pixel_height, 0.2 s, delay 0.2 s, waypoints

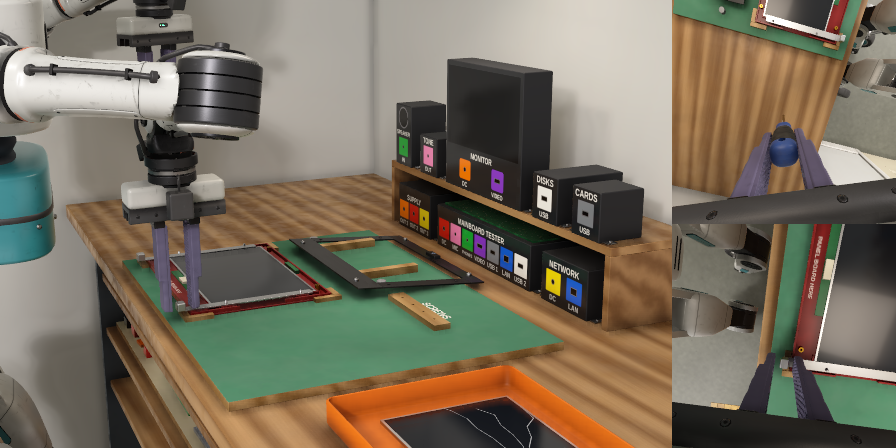R -219 452 1331, 0 100 1, 92 -1 38, 26. L -314 265 1806, 0 100 0, -70 0 -71, 31. Base. Camera 489, 0 25 97, 100 2 0

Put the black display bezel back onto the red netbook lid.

R199273066500500501525 L159111224500500500469 B500500499
